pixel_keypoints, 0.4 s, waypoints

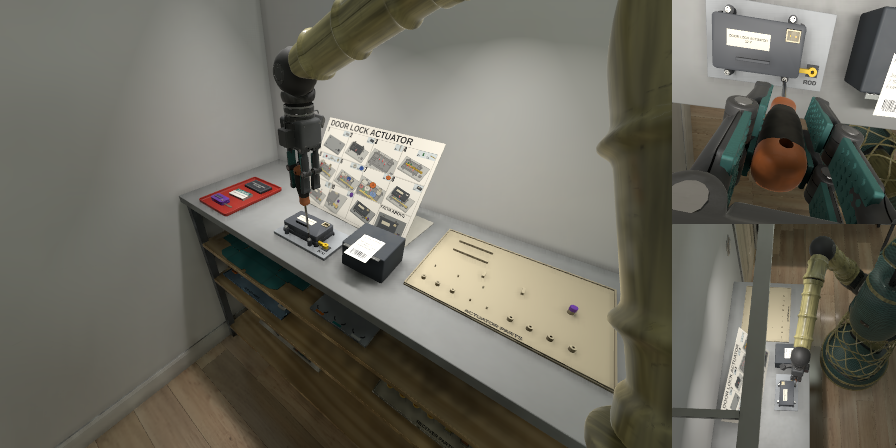R -75 -104 671, 1 83 56, 67 40 -62, 31. Base. Camera 490, 0 -83 -55

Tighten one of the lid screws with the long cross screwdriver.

R462360500462435475471434525 B500500500
